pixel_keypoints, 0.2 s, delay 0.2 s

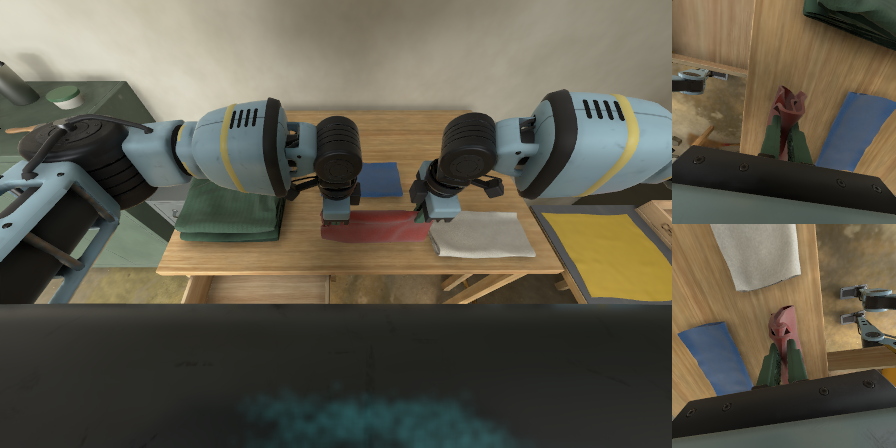R 191 -20 512, 0 43 90, 1 90 -43, 10. L -1 -16 513, -1 44 90, 0 -90 44, 11. Base. Head 0 57. Camera 1353, 0 -54 -84

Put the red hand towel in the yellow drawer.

R596462447575502451576514457 L485463446489504449488516455 B500500500
